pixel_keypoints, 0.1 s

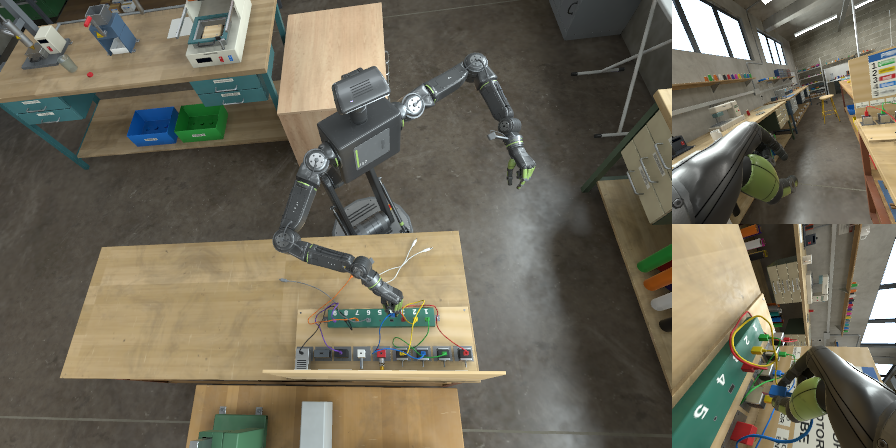R 210 329 1326, 9 93 34, 97 -1 -24, 4, tips 15 33 125, 16 59 126, 7 45 63, -10 43 56, -22 42 51. L 684 -153 1378, -4 89 46, -39 -44 81, 13, tips 15 -27 124, 15 -67 125, 6 -44 74, -10 -40 66, -21 -39 60. Base. Camera 1492, -15 -43 -89

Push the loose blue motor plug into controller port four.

R553593518553634516556635518t501514496i502485495r500500500l500500501 L685394500674438497679440503i499500500m500500499r500500499l500500500 B500500500
